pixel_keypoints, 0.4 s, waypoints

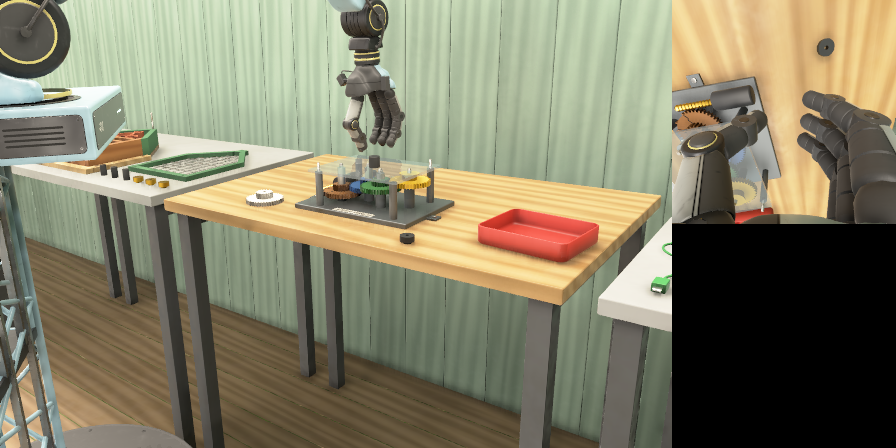R 87 -204 1510, 8 93 35, 77 -28 57, 41, tips 0 -33 176, 30 30 178, 0 31 178, -30 30 178. Base. Camera 387, -3 -95 -30

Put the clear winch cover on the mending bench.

R534268385527356390548350382t500500500i500500500m500500500r500500500 B500500500
